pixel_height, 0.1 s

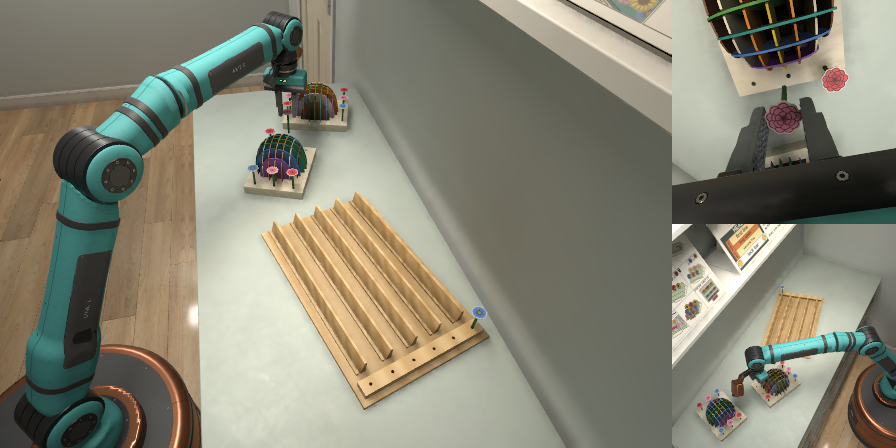R -126 636 1081, 0 100 0, -99 0 15, 30. Base. Camera 792, 1 71 70, 100 -2 0

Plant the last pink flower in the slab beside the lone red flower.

R286120121500500500498 B500500500
